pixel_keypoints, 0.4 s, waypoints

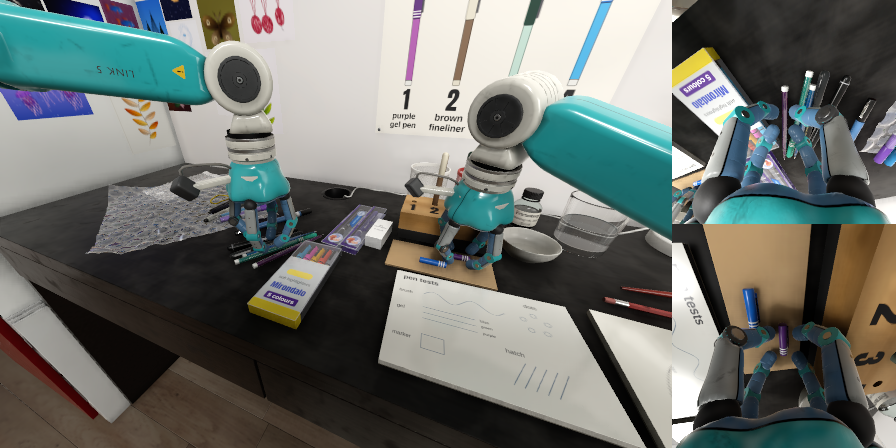R 201 47 389, 5 79 61, 92 -28 28, 31, tips 0 -22 123, 22 0 123, 0 22 123, -22 0 123. L -108 24 379, 0 87 49, -100 -3 5, 20, tips 0 17 123, 17 0 123, 0 -17 123, -17 0 123. Camera 253, 0 -87 -50

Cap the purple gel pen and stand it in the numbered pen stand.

R646449506608554503635537507t500495503i500500500m500500500r496500502 L419408507417520507445521506i500500500m500500500r500500500
